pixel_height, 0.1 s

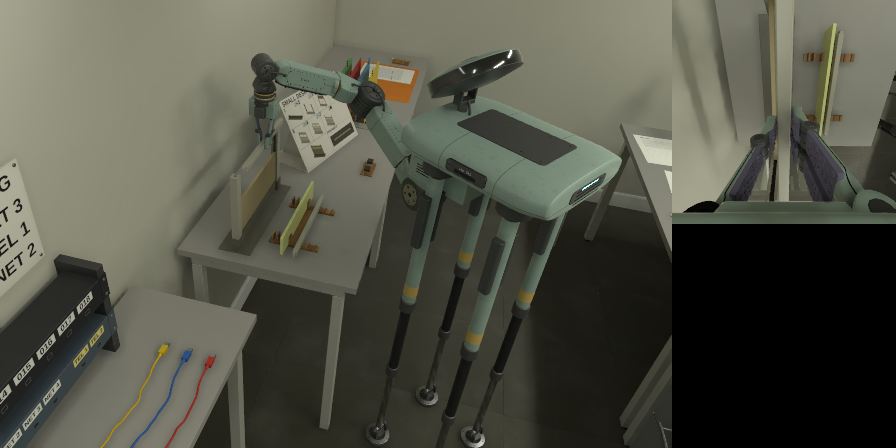R -166 880 1628, 0 100 0, 97 0 -24, 15. Base. Camera 1188, 5 59 80, 100 -8 0

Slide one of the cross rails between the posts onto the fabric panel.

R262139308500500500492 B500500500
